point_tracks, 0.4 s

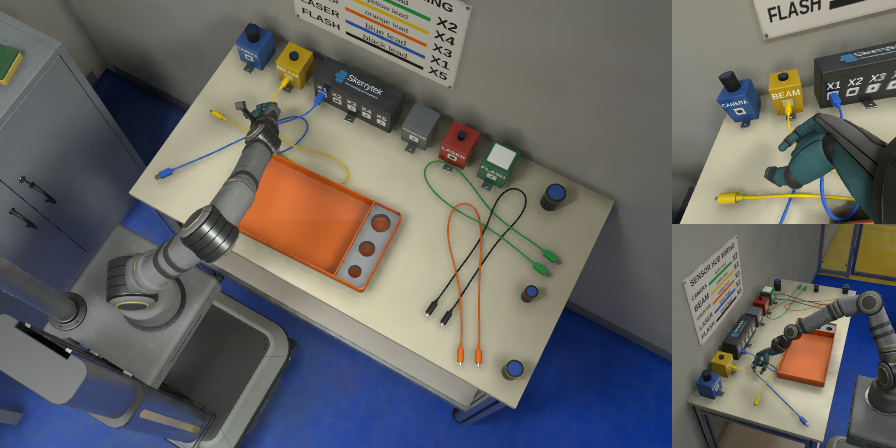R -203 -280 1749, -63 -21 75, 74 -47 49, 15, tips 12 20 104, 13 59 105, 6 36 62. Base. Camera 1619, -3 -34 -94
0: (280.3, 113.6, 1.660)
1: (246.6, 111.9, 1.741)
2: (258.0, 106.3, 1.758)
3: (0.012, 0.020, 0.104)
4: (0.013, 0.059, 0.105)
5: (0.006, 0.036, 0.062)
base: (0.000, 0.000, 0.000)

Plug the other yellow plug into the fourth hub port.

0: (266.6, 111.0, 1.665)
1: (236.1, 115.4, 1.753)
2: (245.1, 105.8, 1.765)
